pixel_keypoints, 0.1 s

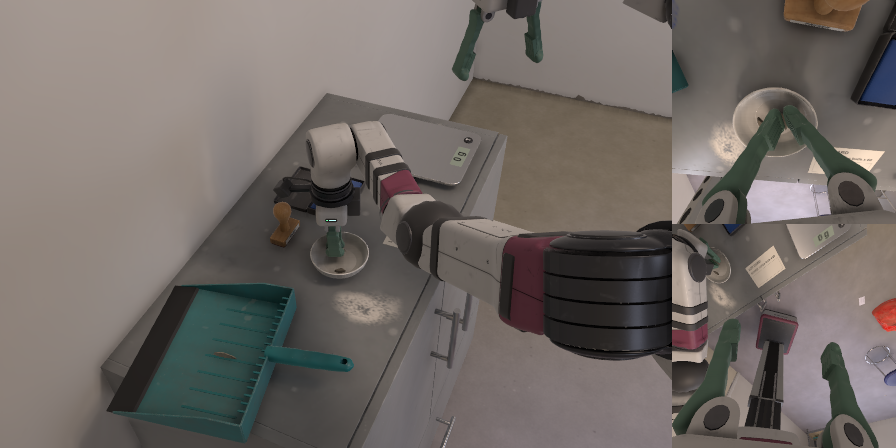R 226 -228 923, 4 71 70, 94 -27 21, 100. L -2 38 1128, 4 71 70, 3 -71 71, 2. Camera 1653, -4 -71 -70

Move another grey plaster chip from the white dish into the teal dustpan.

R672137500 L492444483495514486495532482
